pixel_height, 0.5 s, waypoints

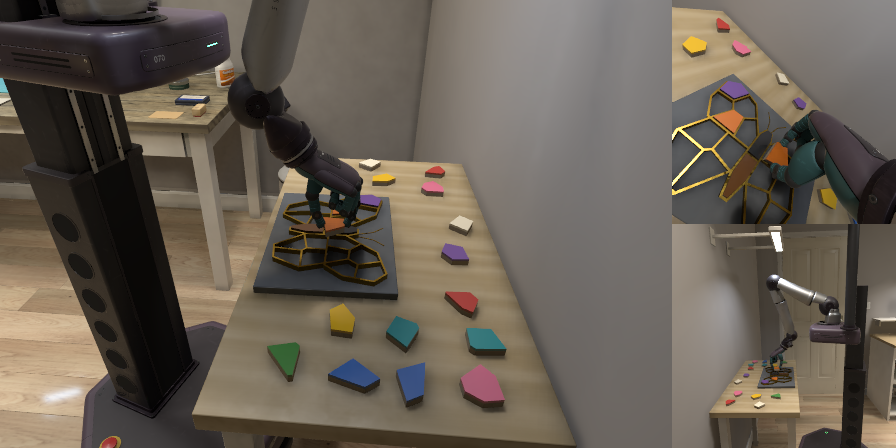R 6 379 607, 0 100 1, 100 0 8, 18, tips 15 22 125, 15 66 126, 7 45 63, -10 43 56, -22 42 50. Base. Camera 444, 1 54 84, 100 -2 0

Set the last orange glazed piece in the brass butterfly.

R338239053499520500485t500510498i501490498m500500500r500500500l500500500
